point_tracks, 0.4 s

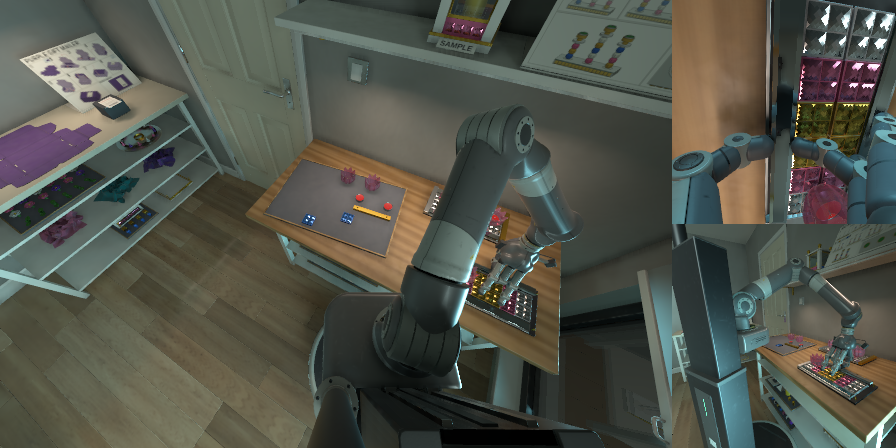R 577 180 822, -9 66 75, -47 64 -61, 18, tips 0 -23 158, 30 108 170, 0 18 161, -30 96 176. Camera 824, 0 -53 -85
0: (514.9, 253.8, 0.732)
1: (492.4, 268.0, 0.833)
2: (492.1, 276.0, 0.810)
3: (0.000, -0.023, 0.158)
4: (0.030, 0.108, 0.170)
5: (0.000, 0.018, 0.161)
6: (-0.030, 0.096, 0.176)

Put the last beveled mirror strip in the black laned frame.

0: (512.0, 253.7, 0.741)
1: (490.1, 269.2, 0.838)
2: (489.8, 274.0, 0.824)
3: (0.000, -0.015, 0.154)
5: (0.000, 0.005, 0.155)
